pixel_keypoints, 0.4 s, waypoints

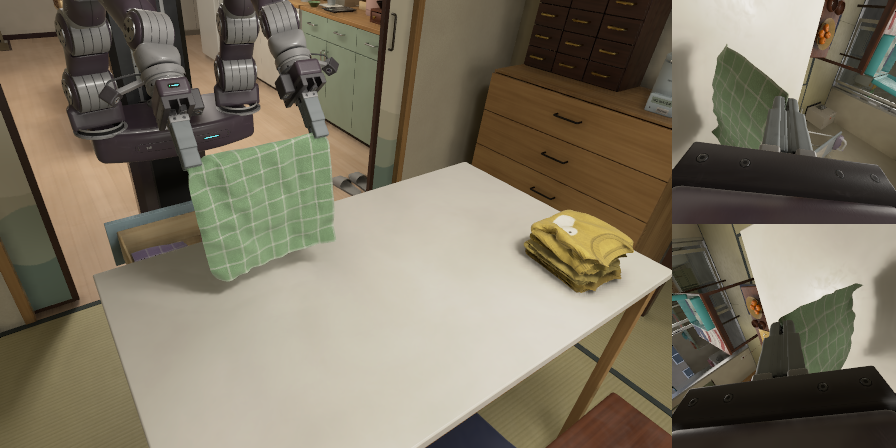R -235 -102 737, 31 95 -4, -43 18 89, 2. L -32 -171 849, 33 94 -5, 43 -20 -88, 3. Base. Camera 1420, 4 -83 -56

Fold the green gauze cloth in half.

R345333460370434444368440439 L476300468504381448497392455 B500500500
